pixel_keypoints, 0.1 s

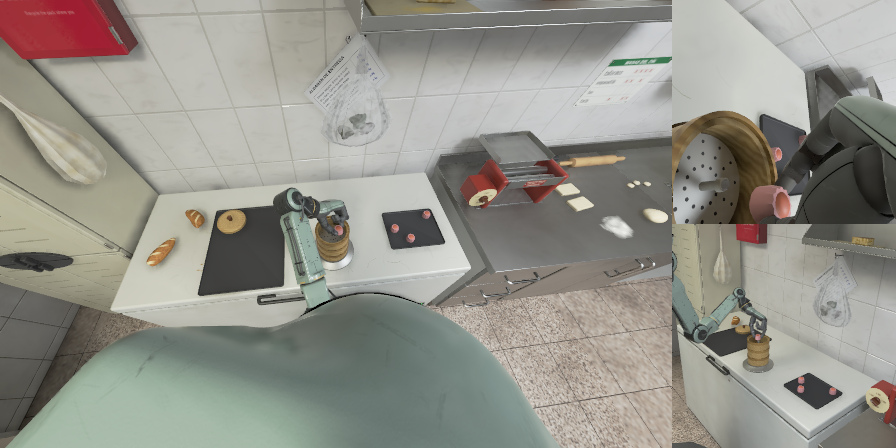R 8 14 848, 39 71 58, 55 -69 47, 12, tips 20 33 149, 21 77 150, 9 52 82, -13 49 72. Base. Head 26 56. Camera 927, 0 -56 -83

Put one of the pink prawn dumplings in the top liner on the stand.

R488470509500508511502502505t500504499i500496499m500500501r500500500 B500500500
